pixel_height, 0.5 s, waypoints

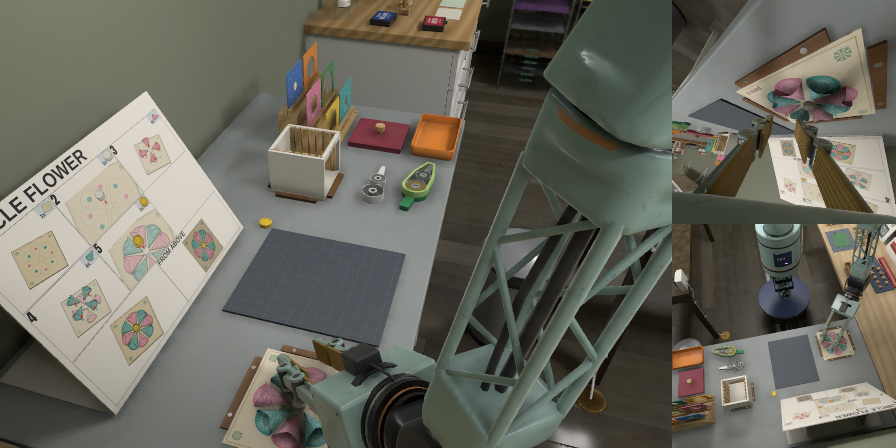R -36 626 482, -43 55 72, -86 0 -51, 45. Camera 666, 0 62 78, 100 -1 0

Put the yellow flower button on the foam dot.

R300320070500491500493
